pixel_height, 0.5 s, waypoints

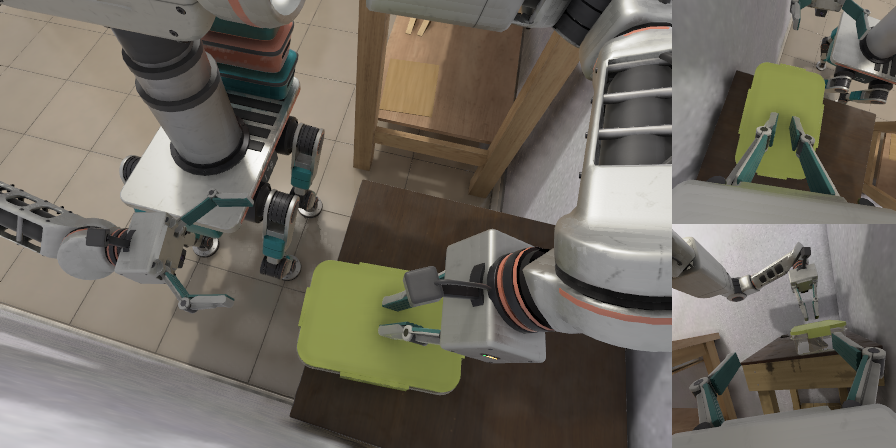R -147 512 207, 98 -21 -8, -8 0 -100, 144. L 63 465 97, -44 90 8, 19 0 98, 22. Camera 1064, -2 90 43, 100 2 0

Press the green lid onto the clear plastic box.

R240247552 L382318571499500499478
